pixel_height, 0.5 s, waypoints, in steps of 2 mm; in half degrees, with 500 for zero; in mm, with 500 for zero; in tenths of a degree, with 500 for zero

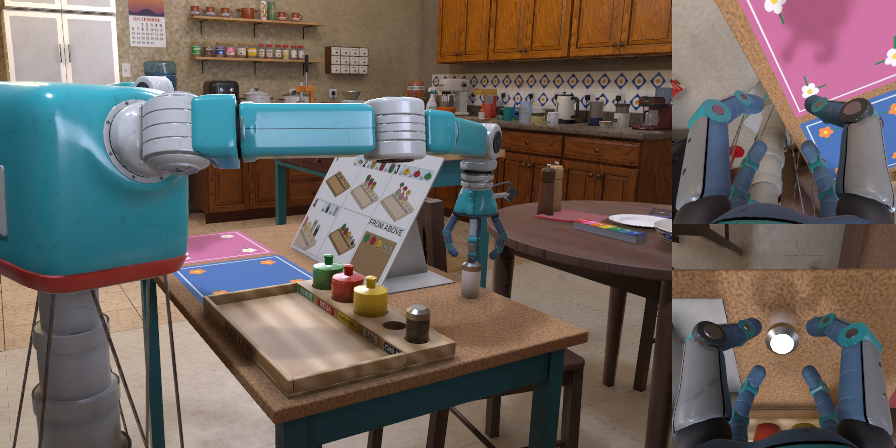R 269 312 1176, 1 100 1, -29 1 -96, 57, tips 0 -35 123, 35 0 123, 0 35 123, -36 0 124. L -418 229 1469, 0 100 -1, 66 1 75, 54, tips 0 34 123, 34 0 123, 0 -34 123, -34 0 123. Base. Camera 1183, 0 21 98, 100 -1 0

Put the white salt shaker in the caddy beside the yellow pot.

R471266421500500500501i500500500m500500500r500500500 L157183477500500500499t500500500i500500500m500499500r500500500 B500500500
